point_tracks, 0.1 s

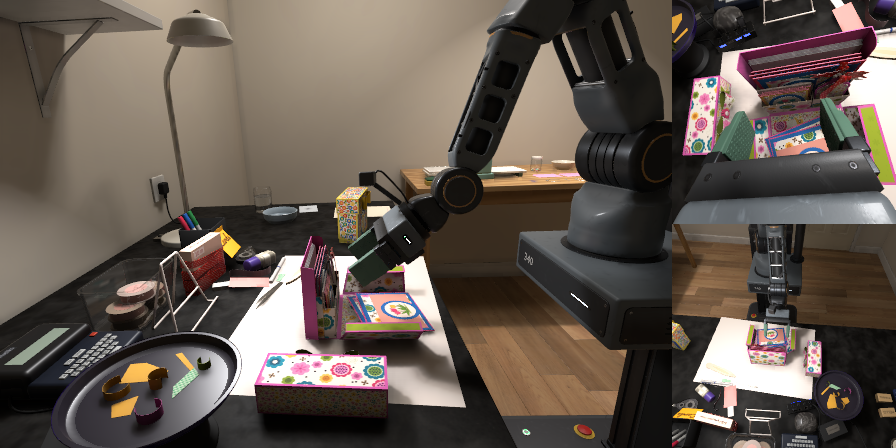R 41 62 612, -77 61 21, 3 -29 96, 81. Camera 352, -4 -96 -28
0: (418.8, 216.0, 0.588)
1: (360.9, 273.5, 0.564)
2: (358.7, 249.7, 0.661)

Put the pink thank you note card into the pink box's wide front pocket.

0: (434.9, 191.9, 0.576)
1: (376.9, 251.2, 0.546)
2: (371.8, 227.9, 0.655)
